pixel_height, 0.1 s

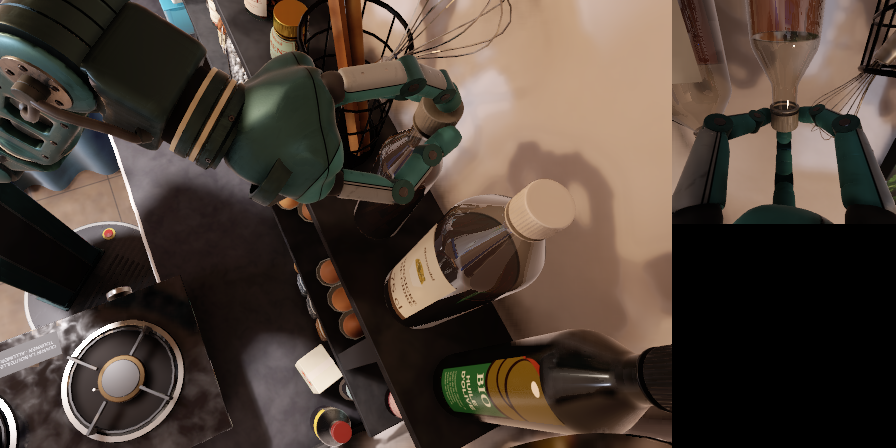R 111 262 199, 95 5 30, -24 -50 83, 19, tips 0 -23 151, 21 12 152, -4 3 151. Camera 1093, 12 93 36, 99 -13 0

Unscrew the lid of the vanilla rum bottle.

R442129805500484506499t500528485i465480475m531482469
